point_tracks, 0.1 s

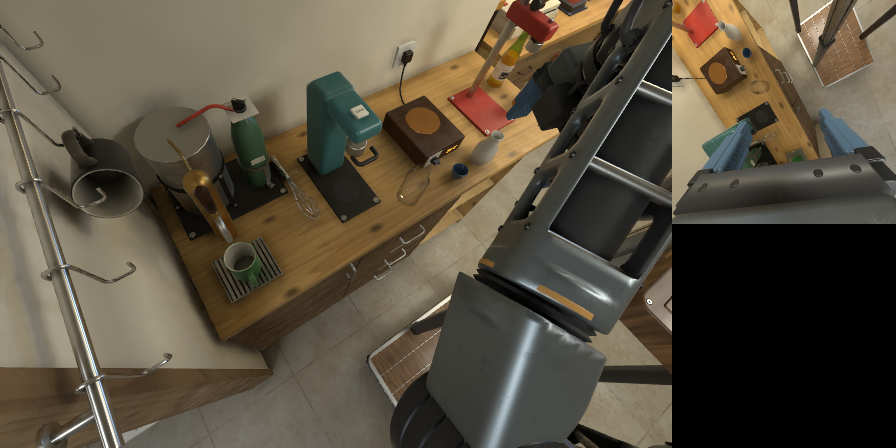R 264 -105 407, 6 23 97, 23 94 -24, 94. Camera 1749, 8 -43 -90
0: (606.5, 82.4, 0.290)
1: (518.1, 106.7, 0.420)
2: (551.0, 182.8, 0.393)

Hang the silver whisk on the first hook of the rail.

0: (586.6, 101.5, 0.312)
1: (508.3, 119.0, 0.442)
2: (538.8, 192.0, 0.415)
